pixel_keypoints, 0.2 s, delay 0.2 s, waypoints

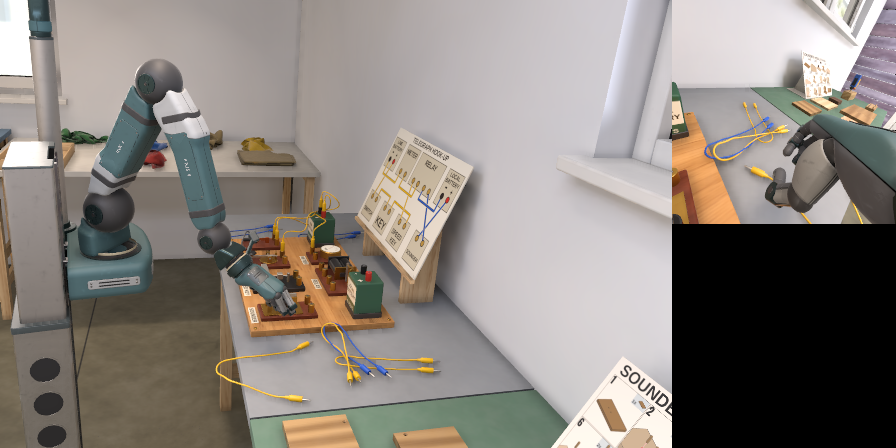R -120 205 1390, 32 78 54, 69 20 -70, 12, tips 17 28 106, 18 66 108, 7 43 74. Base. Camera 755, 7 -94 -33

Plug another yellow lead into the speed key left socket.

R424601512441646517450656513t500500500i500500500m500500500 B500500500
